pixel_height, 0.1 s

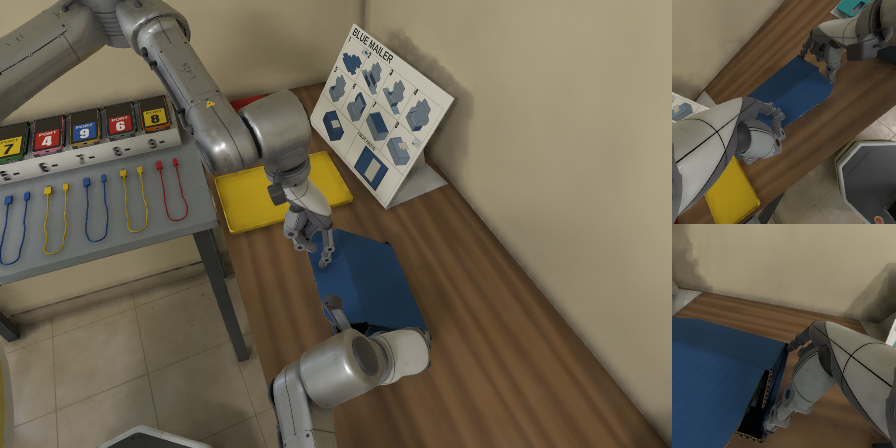R 88 708 366, -10 90 41, 98 2 19, 76, tips 9 -12 132, 16 113 134, 7 47 81, -11 44 72. L -86 578 473, -50 86 -13, -83 -51 -21, 0, tips 27 -85 101, 31 -121 130, 5 -44 70, -11 -41 63. Base. Camera 795, 0 74 68, 100 1 0

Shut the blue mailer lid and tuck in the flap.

R388348075499500500485t501505502i499492502m500500500r500499500 L283240237499500504500t500500500i500502501m500500499r500500500 B500500500
